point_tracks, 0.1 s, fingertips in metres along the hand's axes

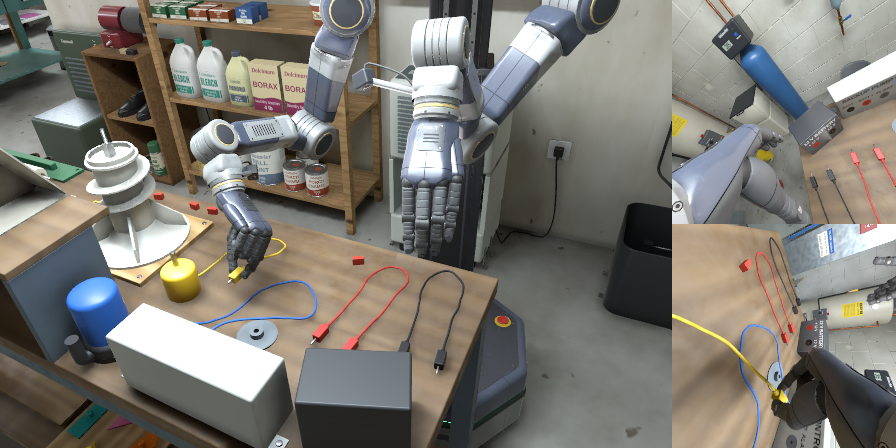R -171 82 950, -26 96 10, 87 28 -41, 5, tips 15 31 124, 16 57 126, 6 45 63, -10 43 56, -22 41 51. L 114 -6 732, 7 81 57, 23 -58 79, 96, tips 15 12 123, 21 -106 124, 4 -106 125, -13 -107 122, -28 -104 102. Base. Camera 675, -7 -82 -57
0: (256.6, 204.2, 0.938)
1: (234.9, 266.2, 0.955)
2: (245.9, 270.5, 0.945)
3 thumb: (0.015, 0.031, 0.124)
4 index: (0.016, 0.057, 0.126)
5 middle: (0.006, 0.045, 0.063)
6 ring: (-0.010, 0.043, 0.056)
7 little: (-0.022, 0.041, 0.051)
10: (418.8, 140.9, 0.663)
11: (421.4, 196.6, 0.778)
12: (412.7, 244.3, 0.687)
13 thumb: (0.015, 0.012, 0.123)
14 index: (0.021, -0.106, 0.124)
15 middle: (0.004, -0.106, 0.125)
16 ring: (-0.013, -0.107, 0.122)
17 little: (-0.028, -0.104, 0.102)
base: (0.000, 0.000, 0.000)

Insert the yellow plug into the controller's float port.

0: (262.7, 216.4, 0.900)
1: (237.9, 279.4, 0.919)
2: (247.2, 283.7, 0.912)
3 thumb: (0.016, 0.040, 0.122)
4 index: (0.017, 0.048, 0.123)
5 middle: (0.006, 0.044, 0.064)
7 little: (-0.021, 0.040, 0.052)
10: (419.0, 140.9, 0.663)
11: (421.6, 196.6, 0.778)
12: (412.9, 244.4, 0.687)
